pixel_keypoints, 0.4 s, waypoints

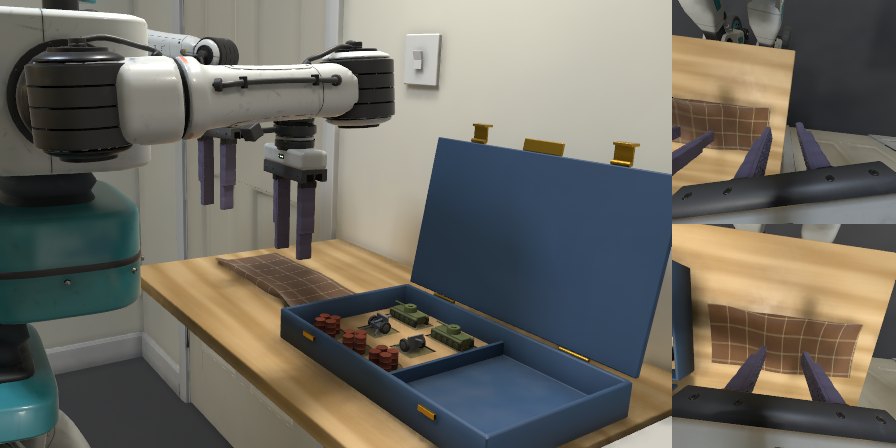R -72 37 1143, -4 97 23, -54 -21 82, 63. L -219 -44 1263, -4 97 22, -75 -17 63, 44. Base. Camera 364, 3 -97 -23

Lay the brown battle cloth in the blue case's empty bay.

R454467507466583506441563506 L381366500 B500500500
